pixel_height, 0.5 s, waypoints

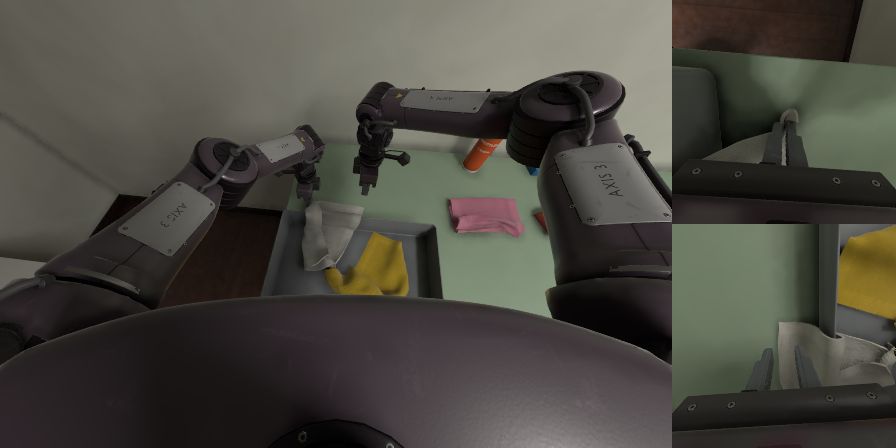R 93 582 438, 0 100 -1, -12 -1 -99, 26. L -100 700 471, -1 100 -5, 12 5 99, 5. Base. Head 0 62. Camera 725, 0 89 47, 100 0 0

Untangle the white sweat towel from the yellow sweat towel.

R364196170501500500500 L308199022500500500496 B500500500
